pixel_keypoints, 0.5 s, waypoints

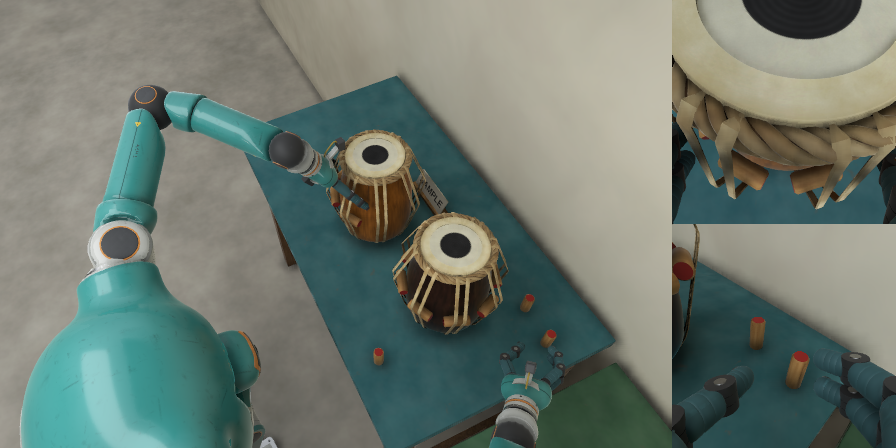R 413 266 1072, 46 -49 75, 88 16 -44, 43, tips 0 -31 146, 12 29 147, -12 29 147. L 24 -94 1230, 52 23 82, 52 67 -52, 126, tips 0 75 146, 12 -74 147, -12 -74 147. Base. Camera 1919, -7 -58 -81

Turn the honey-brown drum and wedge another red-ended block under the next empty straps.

R700739511694675514729686508t500500500i500500500m500500500 L481416499526470499493412499t500500500m500500500
